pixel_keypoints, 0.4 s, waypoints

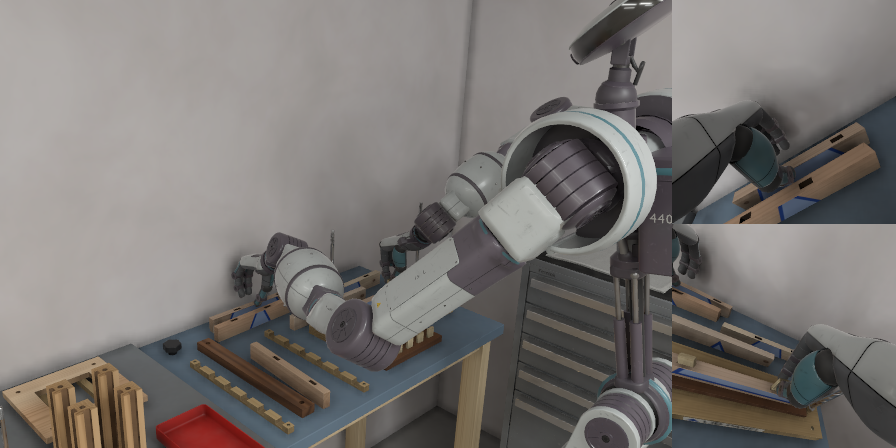R 154 154 1961, -10 90 42, -52 -40 75, 0, tips 20 47 152, 25 67 155, 9 56 79. L -230 195 1920, -21 85 49, 67 49 -56, 30, tips 21 -33 153, 30 -84 154, 6 -83 154. Base. Camera 894, 3 -94 -33

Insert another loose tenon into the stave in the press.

R559528502556588500550580503t510538482i508462478m500499501 L423551500423613499409595501t499501500i500500500m500500500 B500500500
